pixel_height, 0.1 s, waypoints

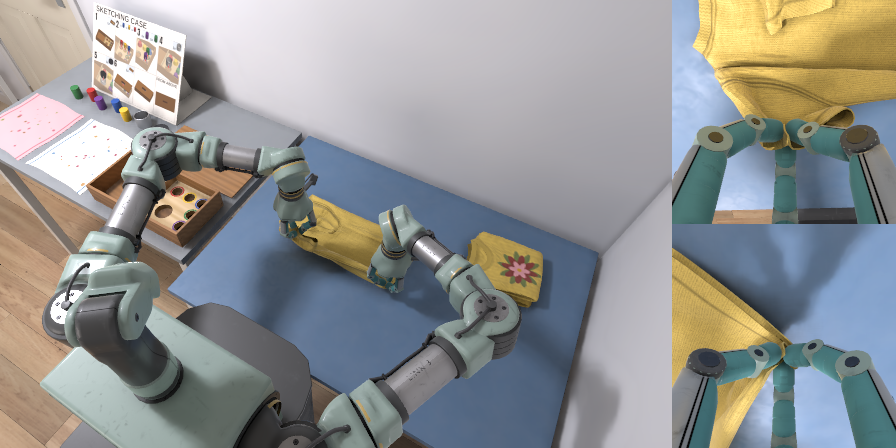R 143 967 553, 0 100 0, -50 0 -87, 2, tips 0 -11 143, 7 4 142, -7 4 142. L -92 913 675, 0 100 0, 100 0 -4, 2, tips 0 10 143, 8 -4 143, -8 -3 143. Base. Camera 1016, 1 79 61, 100 -1 0

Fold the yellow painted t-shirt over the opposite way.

R382288040500500500508t500518489i478488484m521488484 L287247082500500501511t500482489i477512483m524512482 B500500500
